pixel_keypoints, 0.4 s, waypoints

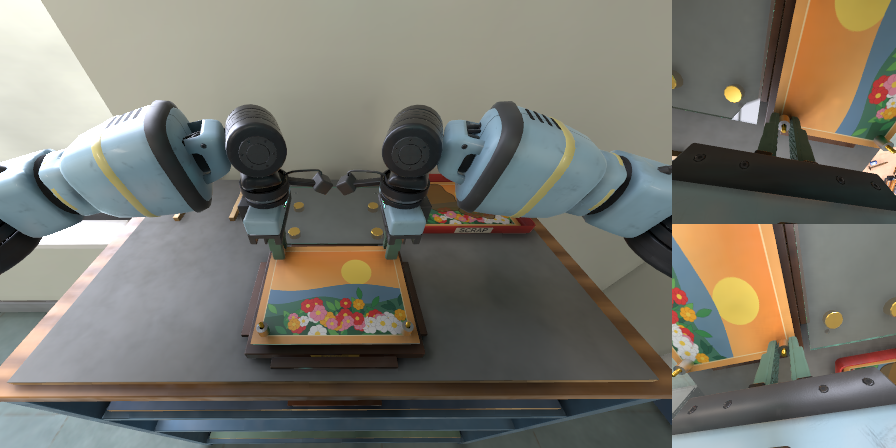R 101 45 449, 2 72 70, -1 -70 72, 15. L -104 45 448, -1 72 69, 0 69 -72, 15. Base. Head 0 44. Camera 402, 0 -72 -69

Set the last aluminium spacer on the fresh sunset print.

R565457499556551487551519511 L432458502441551488446520512 B500500500 E499500
